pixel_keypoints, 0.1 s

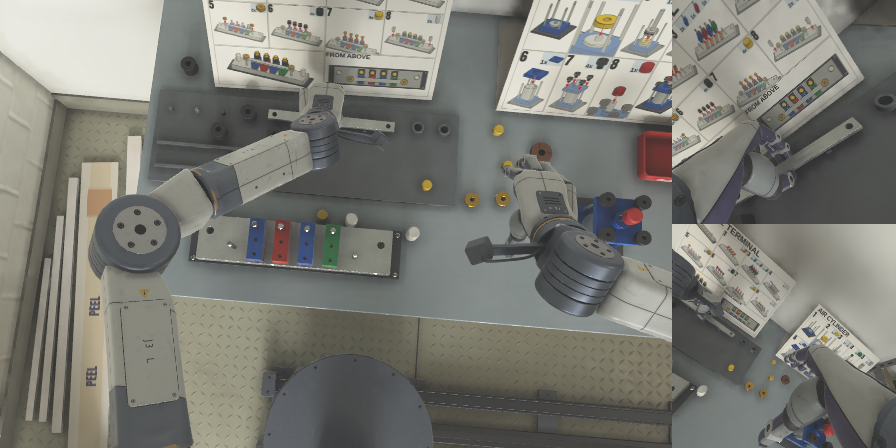R 250 -20 831, -1 16 99, 8 -98 16, 96, tips 15 -12 123, 21 106 124, 4 106 125, -13 107 122, -28 104 102. L -9 -198 1097, -2 15 99, -9 98 -15, 13, tips 15 -32 124, 24 -60 125, 7 -60 125, -10 -40 64, -21 -40 58. Camera 1078, 1 -16 -99

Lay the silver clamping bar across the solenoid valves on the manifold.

R703451500t500500500i500500500m500500500r500500500l500500500 L495308500493350501495335499t502478492i498510496m499509496r500500497l501500498
